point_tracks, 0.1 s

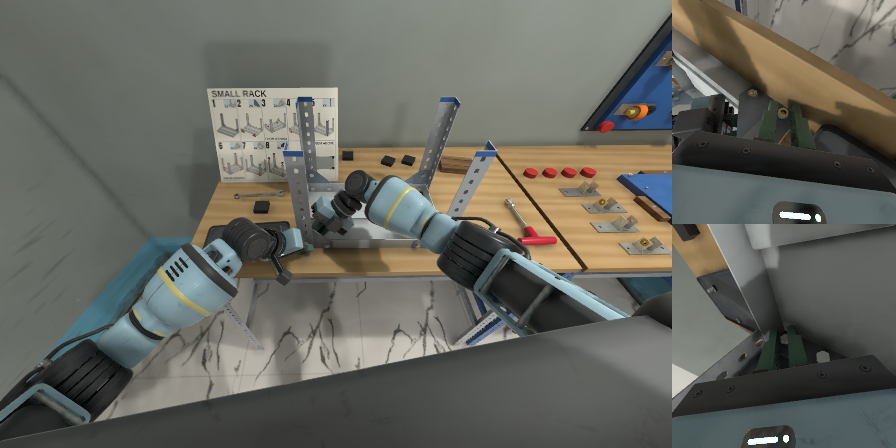R -74 40 700, -68 63 37, 71 46 53, 12. L -84 69 675, 45 19 87, -87 33 37, 18. Base. Head -10 49. Camera 576, 0 -66 -75
0: (337.8, 209.3, 0.656)
1: (304.4, 234.6, 0.692)
2: (313.0, 239.5, 0.709)
10: (274.9, 243.4, 0.570)
11: (298.4, 250.5, 0.682)
12: (309.8, 246.3, 0.667)
base: (0.000, 0.000, 0.000)
head: (-0.172, 0.850)

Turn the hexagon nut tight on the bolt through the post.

0: (337.5, 209.5, 0.656)
1: (305.7, 235.7, 0.695)
2: (311.1, 238.8, 0.705)
10: (287.8, 240.5, 0.562)
11: (301.6, 249.1, 0.677)
12: (308.6, 248.1, 0.673)
head: (-0.175, 0.850)
